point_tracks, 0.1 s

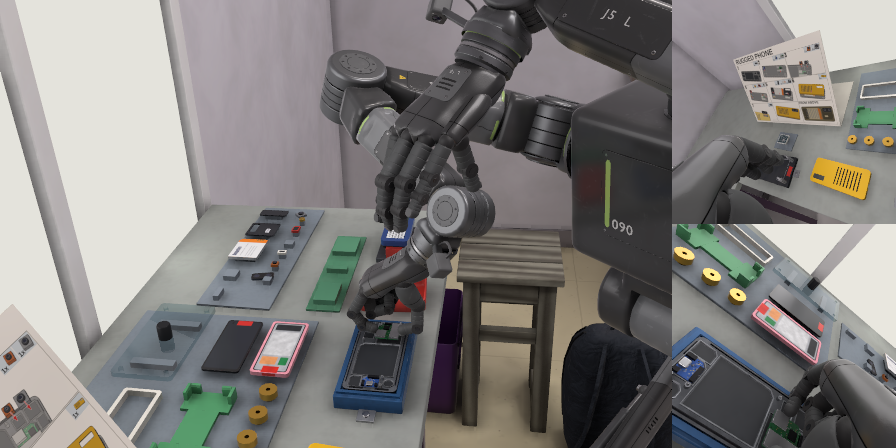R 76 161 1065, 7 89 44, -97 -4 23, 18, tips 19 24 107, 18 68 109, 6 45 63, -10 43 56, -22 41 51. L 98 -28 751, 7 89 45, 84 -30 46, 96, tips 15 12 123, 21 -106 124, 4 -106 125, -13 -107 122, -28 -104 102. Base. Camera 660, -7 -89 -45
0: (383.4, 261.4, 1.011)
1: (399.5, 333.3, 1.060)
2: (374.2, 331.4, 1.069)
3: (0.019, 0.024, 0.107)
4: (0.018, 0.068, 0.109)
5: (0.006, 0.045, 0.063)
6: (-0.010, 0.043, 0.056)
7: (-0.022, 0.041, 0.051)
10: (427.7, 83.0, 0.697)
11: (471.3, 180.8, 0.778)
12: (384.5, 212.2, 0.724)
13: (0.015, 0.012, 0.123)
14: (0.021, -0.106, 0.124)
15: (0.004, -0.106, 0.125)
16: (-0.013, -0.107, 0.122)
17: (-0.028, -0.104, 0.102)
base: (0.000, 0.000, 0.000)

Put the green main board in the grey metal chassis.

0: (383.2, 262.1, 1.012)
1: (394.5, 333.6, 1.063)
2: (379.2, 332.4, 1.068)
3: (0.019, 0.038, 0.101)
4: (0.020, 0.054, 0.102)
7: (-0.021, 0.041, 0.051)
10: (427.8, 83.4, 0.698)
11: (471.2, 181.3, 0.778)
12: (384.5, 212.6, 0.724)
